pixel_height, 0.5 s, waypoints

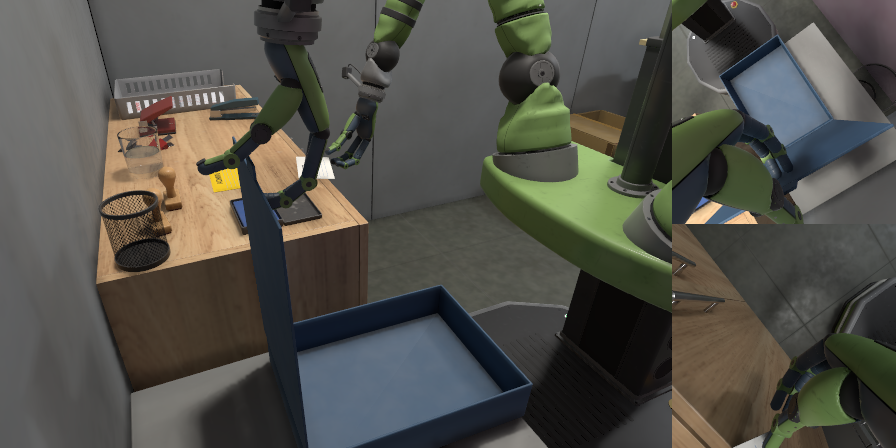R -13 412 1025, -64 50 -58, 37 86 34, 24, tips 15 21 147, 23 60 144, 6 60 144. L -107 210 454, -65 72 -24, -68 -69 -24, 62, tips 16 -2 145, 23 -79 144, 6 -79 144. Camera 610, -1 51 86, 100 2 0

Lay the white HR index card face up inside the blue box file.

R320159199t500501500i500499500m500499500 L240180400500500500499t500500500i500500500m500500500
